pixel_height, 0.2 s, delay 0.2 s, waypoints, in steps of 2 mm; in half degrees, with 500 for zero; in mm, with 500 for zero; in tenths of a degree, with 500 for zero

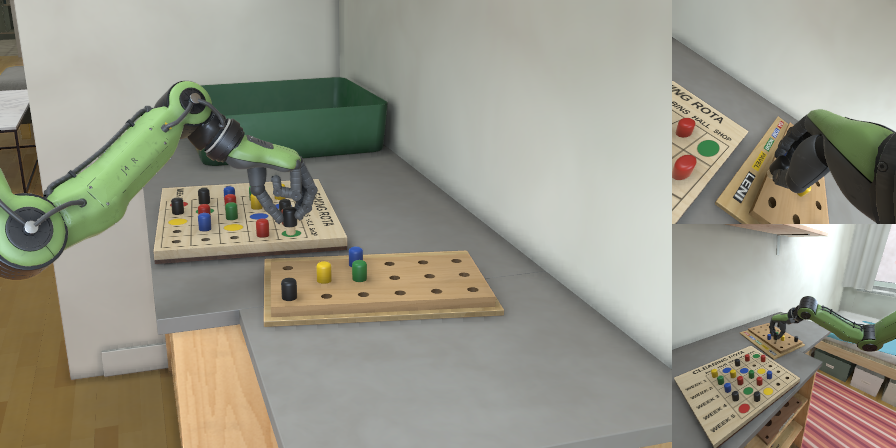R -77 396 1118, 22 97 3, 96 -22 17, 15, tips 15 31 124, 24 61 125, 6 61 125, -10 42 56. Base. Camera 1299, 0 35 94, 100 1 0

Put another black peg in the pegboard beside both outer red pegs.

R266193452501470500486t501510498i499494498m500496499r500501499 B500500500
